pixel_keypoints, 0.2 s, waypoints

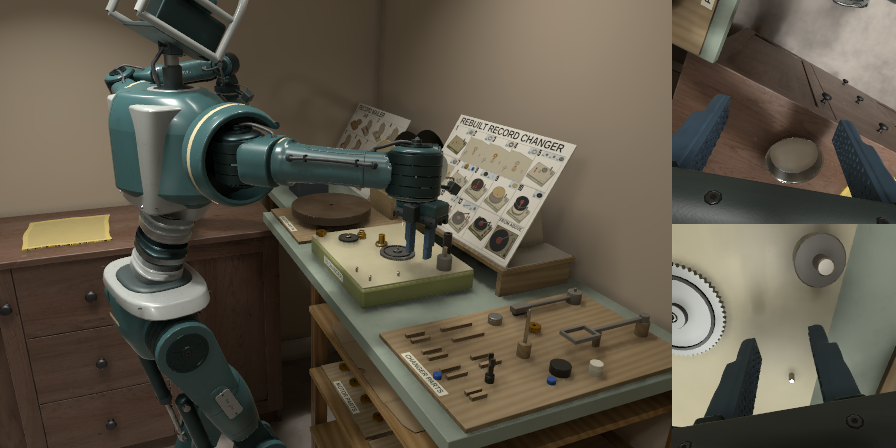R 183 58 1235, -2 94 35, 67 27 -69, 38. L -300 -235 1577, -1 94 35, -80 20 -56, 80. Base. Camera 583, 1 -94 -35

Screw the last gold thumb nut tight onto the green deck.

R608470470592544468616553473 L391311500
